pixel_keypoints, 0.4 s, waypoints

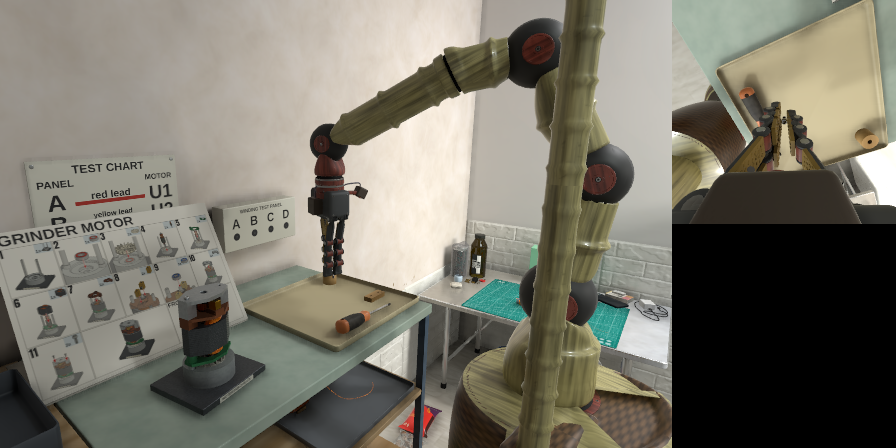R -13 97 951, 0 97 24, -51 -20 84, 8. Camera 440, 0 -97 -22

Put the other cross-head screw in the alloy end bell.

R457470401462555410454554396
